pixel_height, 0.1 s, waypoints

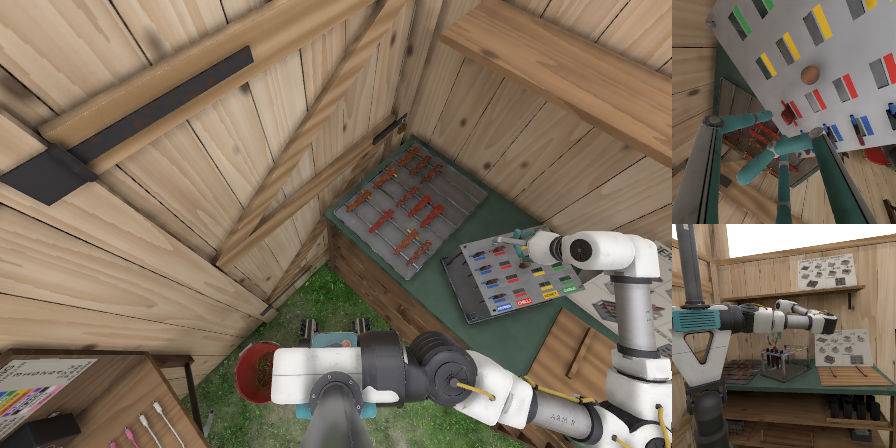R 505 822 301, -7 93 37, -75 20 -64, 52, tips 0 -27 200, -38 -22 122, -23 13 199. Base. Camera 1034, -1 91 42, 100 1 0

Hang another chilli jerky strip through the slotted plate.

R492227231501525500499t500501500i500500500m501500501 B500500500
